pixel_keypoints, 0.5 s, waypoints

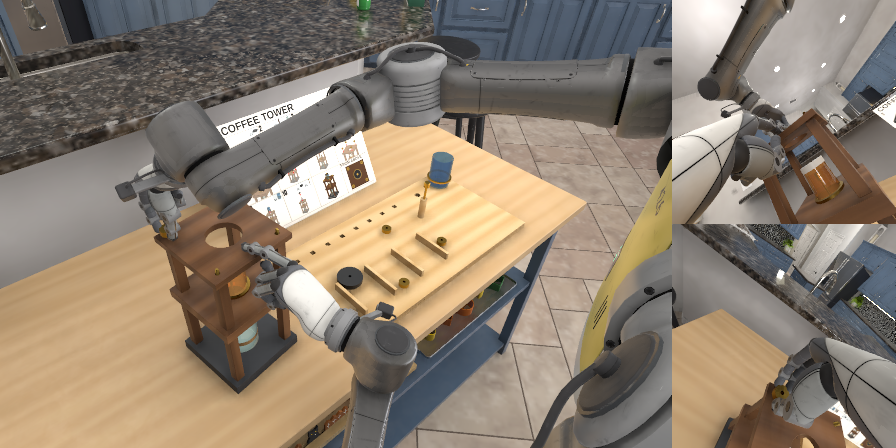R -272 6 772, -3 77 64, -65 -50 57, 15, tips 16 36 134, 26 66 135, 7 66 134, -11 43 69. L -121 101 776, -76 7 64, 41 83 39, 0, tips 27 -85 102, 31 -119 131, 5 -44 70, -11 -40 63. Base. Camera 836, 2 -76 -65

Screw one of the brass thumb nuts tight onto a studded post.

R314412498338514497324495502t499494500i499504500m500506500r500500502 L478595503428602503422587504t500500500i498519505m500500499r500500500 B500500500
